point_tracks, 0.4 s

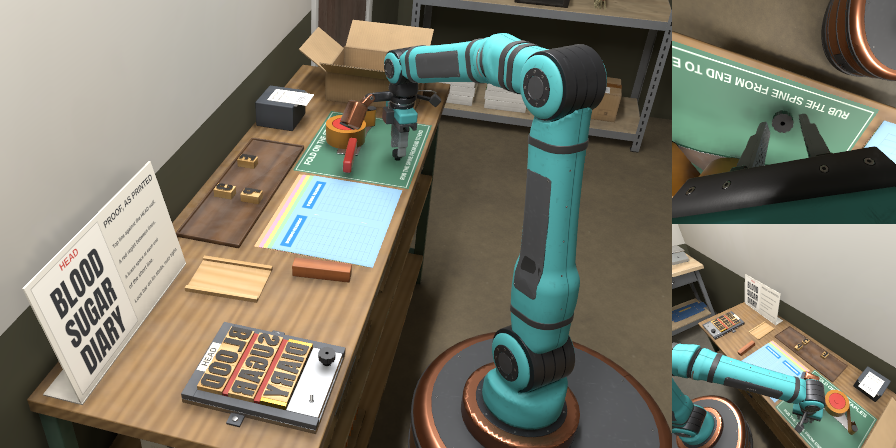R 162 -200 1886, -2 82 57, 27 55 -79, 42. Camera 942, 2 -82 -57
0: (400.8, 103.8, 1.817)
1: (393.6, 140.6, 1.910)
2: (401.6, 151.8, 1.861)

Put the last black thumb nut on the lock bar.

0: (400.5, 107.8, 1.824)
1: (393.3, 144.3, 1.916)
2: (401.4, 155.5, 1.868)
